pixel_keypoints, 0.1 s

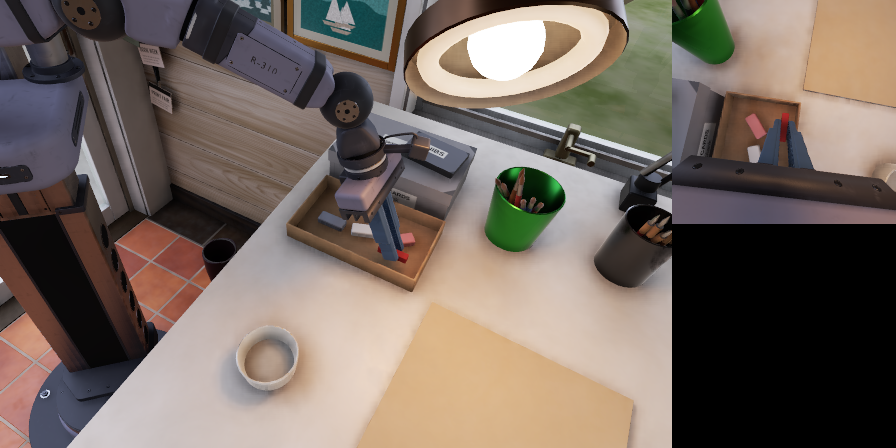R 94 41 749, 30 74 61, -47 67 -58, 13. Camera 599, 7 -71 -70

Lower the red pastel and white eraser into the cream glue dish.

R528439445552519450545537453
